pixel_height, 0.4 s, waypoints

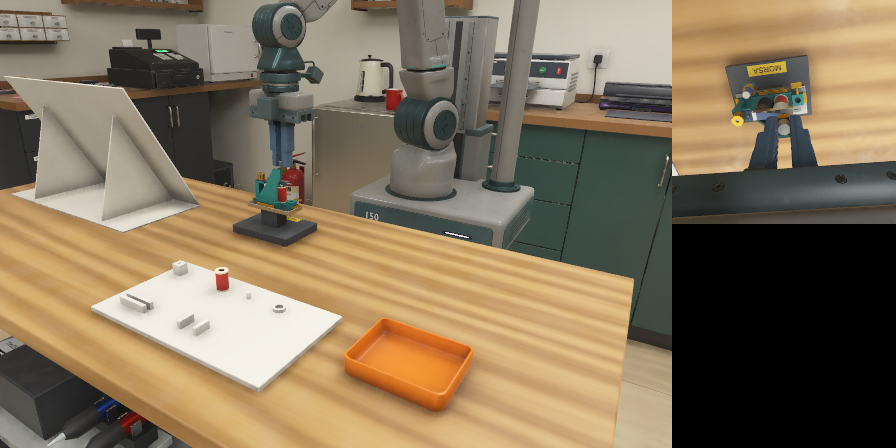R -94 207 863, 0 100 0, 82 0 -57, 11. Base. Camera 353, 0 36 93, 100 -1 0

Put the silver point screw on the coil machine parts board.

R282159147500388500489 B500500500
